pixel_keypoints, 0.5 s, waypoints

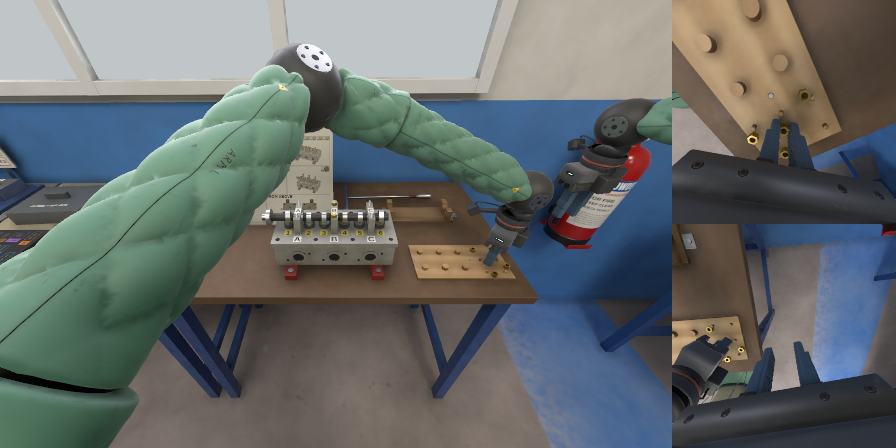R 557 -31 630, 1 77 64, 99 -10 11, 28. L 406 92 684, 0 77 64, 68 -47 57, 12. Base. Head 0 39. Camera 532, -1 -77 -64

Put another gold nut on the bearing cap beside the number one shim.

R760408493 L666486479649537477646543487 B500500500
